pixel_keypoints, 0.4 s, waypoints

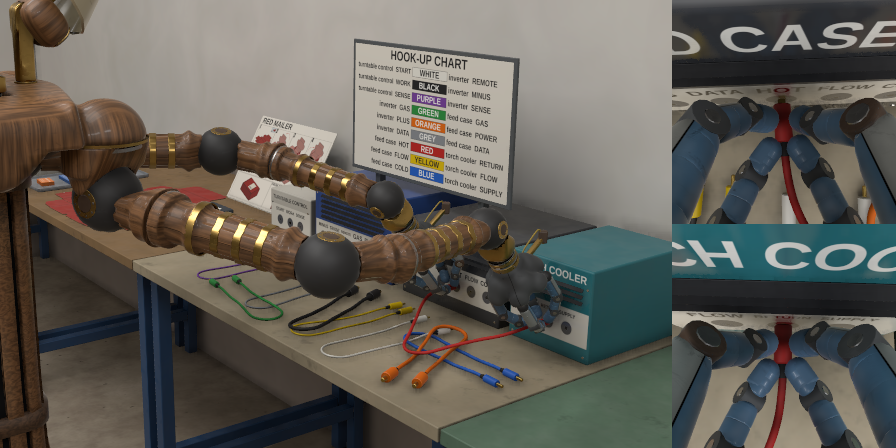R 419 198 2106, 47 67 58, 0 66 -75, 14, tips 0 -21 179, 19 0 179, 1 13 175, -17 -2 176. L 248 135 2321, 51 66 55, 86 -34 -38, 17, tips 0 20 179, 20 0 179, -1 -17 176, -16 2 176. Base. Camera 821, 1 -96 -26

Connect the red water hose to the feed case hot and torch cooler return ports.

R672598497696638496697649502t500500500i500500500m499486492r513504492 L578546499608589501600593499t500500500i501500500m500513493r513497492 B501500501
